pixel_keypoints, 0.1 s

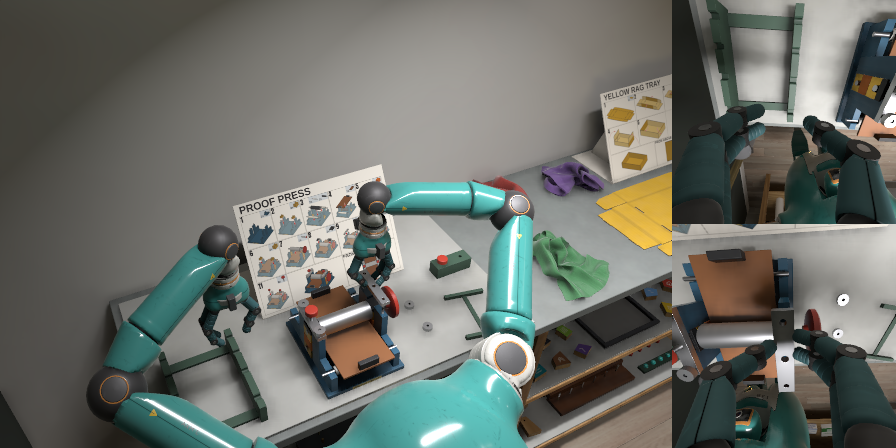R 80 130 1419, 0 79 62, 89 -28 35, 16, tips 0 -16 144, 12 17 146, -12 16 146. L -213 221 1252, 0 78 62, 90 -28 35, 42, tips 0 30 145, 12 -29 147, -12 -29 147. Base. Camera 1177, 0 -78 -63

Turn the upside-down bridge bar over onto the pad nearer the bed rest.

R535527503529587504537583501t500523489i500479491m500478491 L390596500410651500382666500i500500500m500500500 B500500500
